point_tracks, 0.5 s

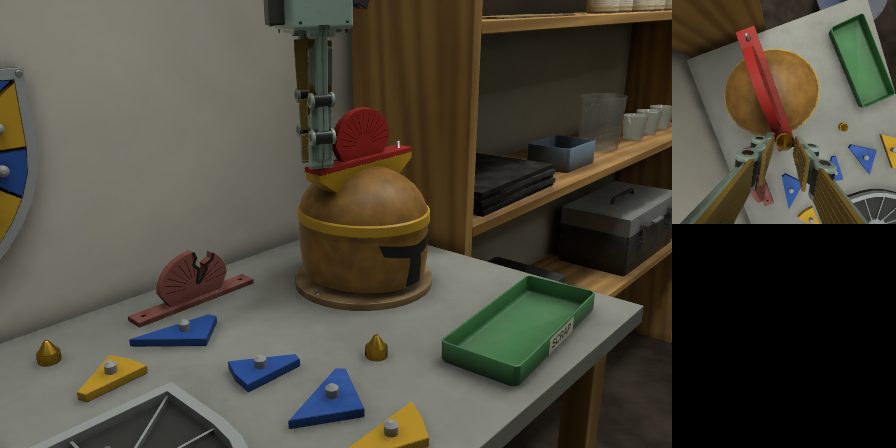R -29 -109 911, 3 95 32, 31 30 -90, 33. Camera 420, -3 -95 -32
0: (311.8, 60.6, 0.873)
1: (309.9, 143.5, 0.935)
2: (320.3, 150.5, 0.887)

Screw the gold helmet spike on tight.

0: (314.0, 60.3, 0.869)
1: (300.4, 145.8, 0.918)
2: (333.7, 148.3, 0.896)
